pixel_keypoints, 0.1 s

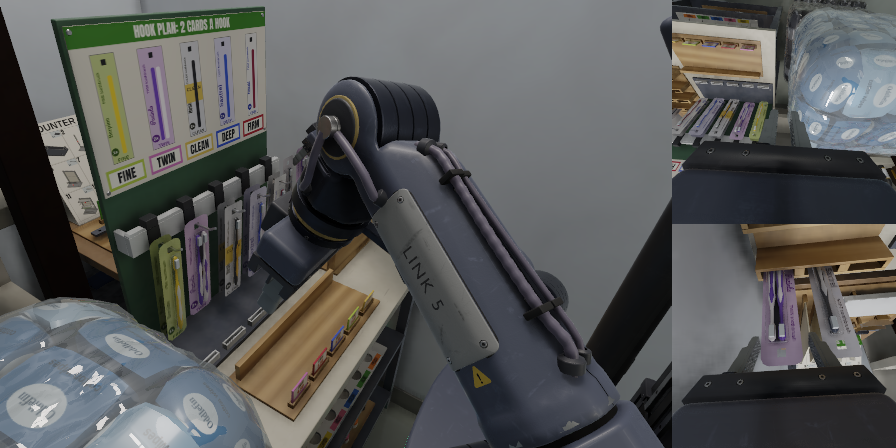R -100 -203 1252, -61 44 66, -50 44 -75, 69. L -63 74 445, -42 64 65, -50 43 -75, 17. Base. Camera 721, 8 -84 -54

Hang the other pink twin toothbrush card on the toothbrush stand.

R490364500472392494460403506 L485494500 B500500500
